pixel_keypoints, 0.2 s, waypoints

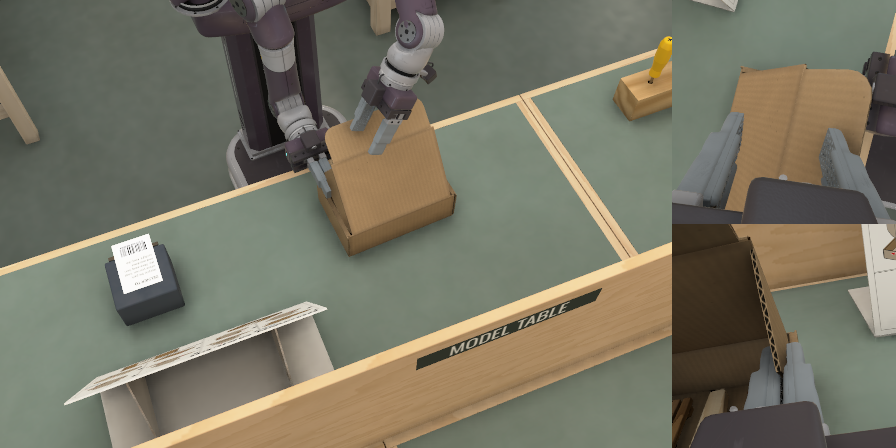R -10 -70 1543, 42 82 -39, -91 37 -18, 6. L 59 -161 1438, -36 73 58, -46 -68 57, 60. Base. Camera 1380, -4 -53 -85

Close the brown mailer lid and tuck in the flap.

R470375499499443499490448499 L554296523517354523539396522 B500500500
